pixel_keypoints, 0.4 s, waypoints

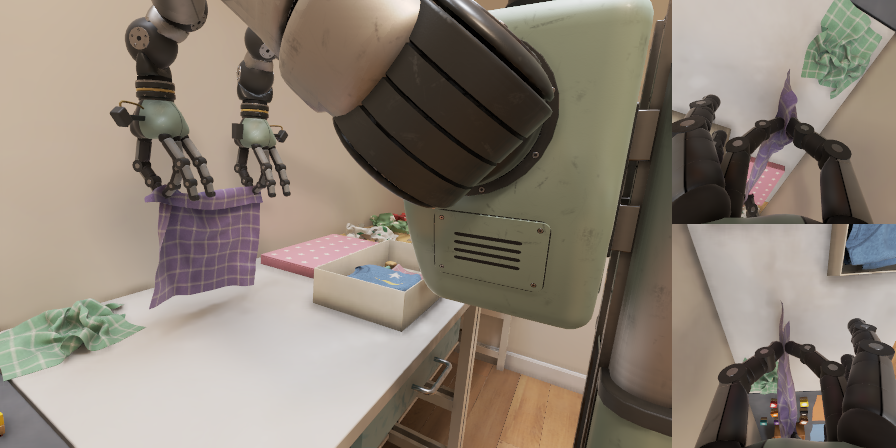R -184 -83 832, -6 98 18, 84 15 -53, 0, tips 0 -9 145, 23 78 145, 0 8 147, -23 77 145. L -302 -63 654, -3 97 22, -96 -8 26, 0, tips 0 10 145, 23 -78 145, 0 -6 147, -23 -78 145. Base. Camera 352, 5 -98 -19

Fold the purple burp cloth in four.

R419360502414442502420443502t500515492i500500500m500477488r500500500 L323339503323445503335446501t500485493i500499500m500524487r500500500 B501539500
